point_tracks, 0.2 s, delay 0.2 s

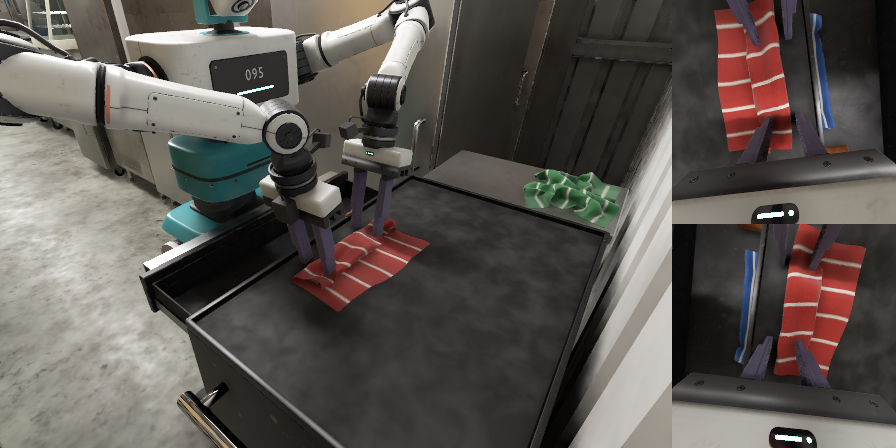R -33 65 660, 15 75 64, 79 30 -54, 43. L 63 4 760, -10 93 37, -77 -30 56, 43. Base. Camera 1382, 0 -85 -53
0: (302.5, 206.8, 0.584)
1: (303.4, 253.4, 0.677)
2: (330.3, 266.0, 0.643)
10: (373.6, 167.5, 0.716)
11: (353.3, 220.4, 0.778)
12: (378.5, 229.7, 0.743)
base: (0.000, 0.000, 0.000)

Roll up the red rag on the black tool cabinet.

0: (305.2, 208.4, 0.581)
1: (308.7, 256.2, 0.671)
2: (329.0, 265.8, 0.645)
10: (375.8, 169.2, 0.716)
11: (357.6, 222.7, 0.774)
12: (377.5, 230.3, 0.746)
